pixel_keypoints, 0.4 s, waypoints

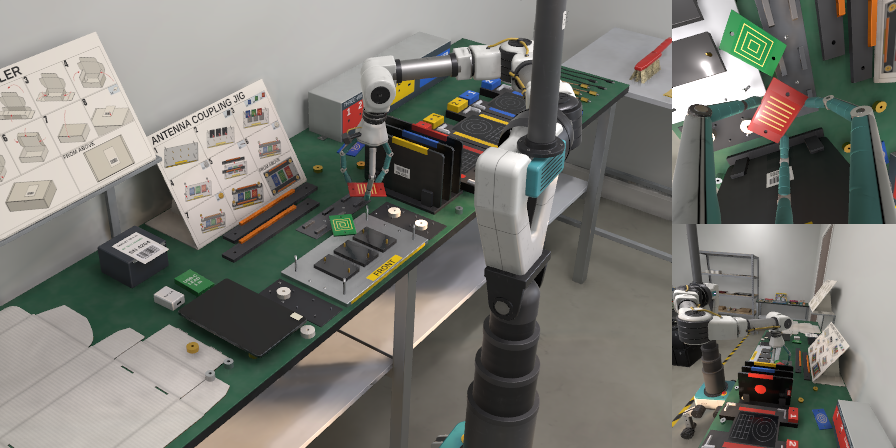R 74 -99 2522, -9 79 61, -10 -62 78, 73, tips 0 -45 200, 36 21 199, -36 22 200. Base. Camera 1368, 0 -84 -55

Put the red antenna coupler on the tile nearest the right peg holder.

R539404462531477464540453459t500509499i497493500m503492499
